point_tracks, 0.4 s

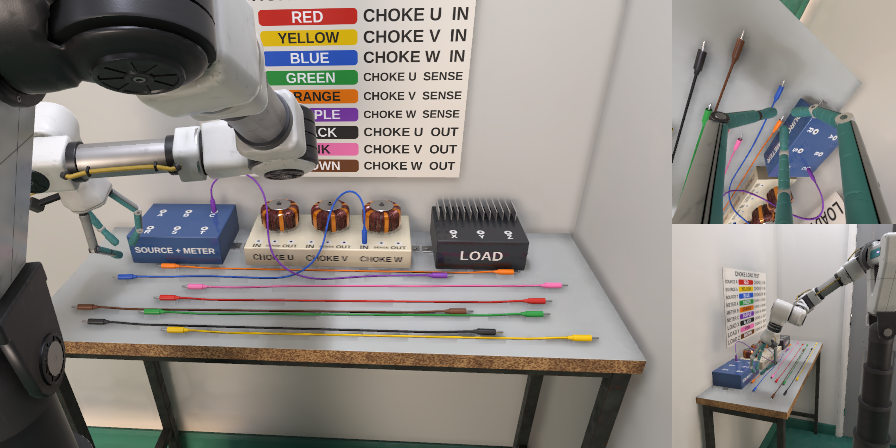R -423 42 1014, 6 62 78, 6 -79 61, 25, tips 0 -19 199, 17 10 199, -16 10 200. Base. Camera 616, -3 -87 -50
0: (94.4, 205.0, 0.920)
1: (116.7, 253.7, 1.000)
2: (123.9, 235.0, 1.028)
3: (0.000, -0.019, 0.199)
4: (0.017, 0.010, 0.199)
5: (-0.016, 0.010, 0.200)
base: (0.000, 0.000, 0.000)

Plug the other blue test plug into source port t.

0: (92.3, 220.0, 0.928)
1: (114.8, 266.3, 1.009)
2: (121.9, 247.1, 1.037)
3: (0.000, -0.020, 0.200)
4: (0.017, 0.009, 0.199)
